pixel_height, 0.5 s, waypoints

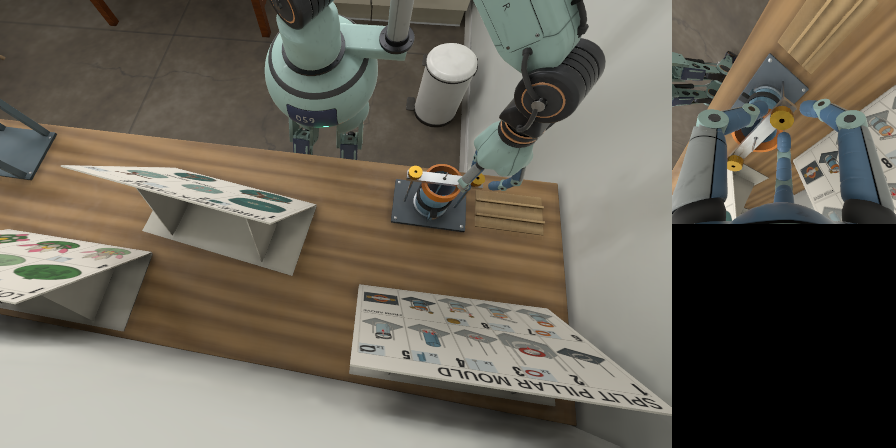R 259 563 294, 0 100 0, 2 0 -100, 43, tips 0 -29 147, 25 15 147, -26 15 147. Base. Camera 731, -5 94 34, 100 6 0

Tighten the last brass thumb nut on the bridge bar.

R479176167501377501501t500501500i500500500m500500500
